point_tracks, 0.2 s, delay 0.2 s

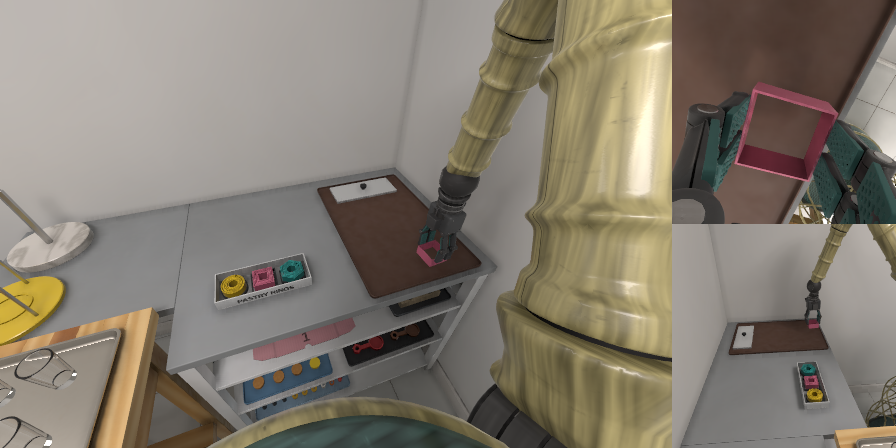R 291 69 769, -1 76 64, 40 59 -70, 64. Base. Head -24 41. Camera 1479, 0 -76 -66
0: (444.9, 214.6, 0.692)
1: (424.6, 237.5, 0.799)
2: (443.4, 256.2, 0.740)
base: (0.000, 0.000, 0.000)
head: (-0.417, 0.715)

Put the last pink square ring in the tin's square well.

0: (413.0, 213.4, 0.674)
1: (394.1, 238.8, 0.775)
2: (415.8, 254.3, 0.727)
